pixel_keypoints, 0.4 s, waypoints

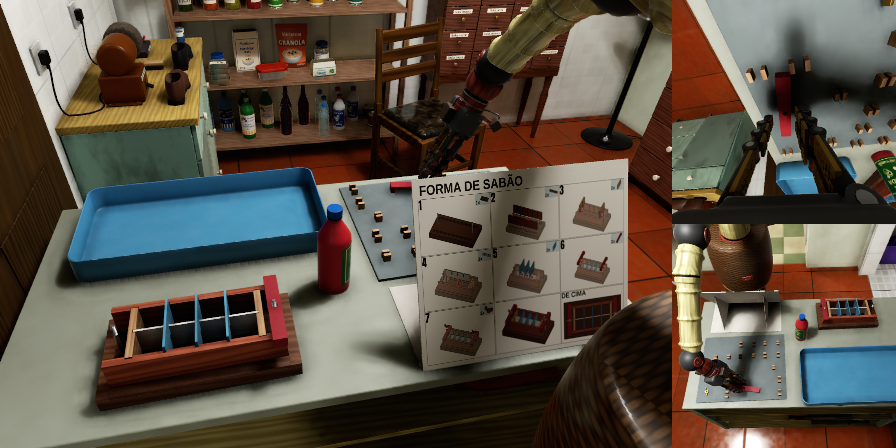R 224 -133 1181, -42 73 53, 6 61 -79, 35. Base. Camera 678, 1 -79 -61

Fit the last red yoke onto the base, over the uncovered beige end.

R615373514 B500500500
